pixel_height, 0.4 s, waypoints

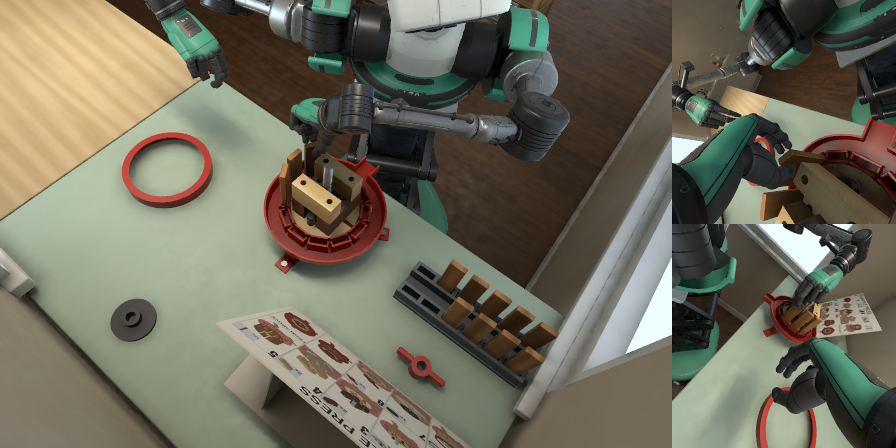R -222 703 749, 0 100 0, 77 0 -64, 21, tips 15 28 124, 23 64 125, 6 65 126, -10 40 66, -22 39 60. L -2 716 588, -20 98 -8, 37 0 -93, 21, tips 14 -29 124, 24 -65 125, 6 -65 125, -10 -40 62, -21 -40 56. Base. Camera 895, 5 87 49, 100 -6 0

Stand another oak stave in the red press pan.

R209074192500500500501t500500500i500500500r500500500l500500500 L329142217501479498504t501502500i500498500m500498500r500500503l500500503 B500500500
